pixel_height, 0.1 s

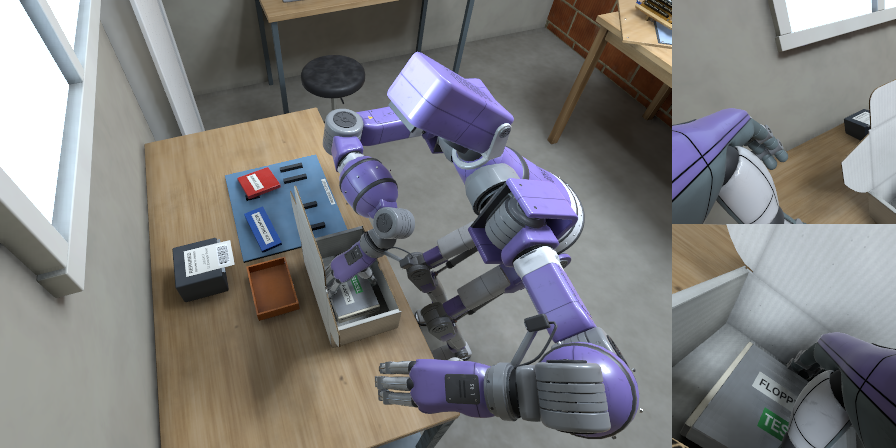R 12 917 518, -1 100 -1, -95 -2 -32, 96, tips 15 -16 121, 21 109 123, 4 106 125, -12 107 121. L 98 640 219, -27 90 35, 96 26 8, 66, tips 15 -7 125, 21 -87 125, 4 -87 125, -12 -88 122. Base. Camera 938, -2 79 62, 100 2 0

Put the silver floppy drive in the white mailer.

R349288021500500500500t500501500i500501499m500502499r500502499 L410372298t500500499i500500500m500500500r500499500
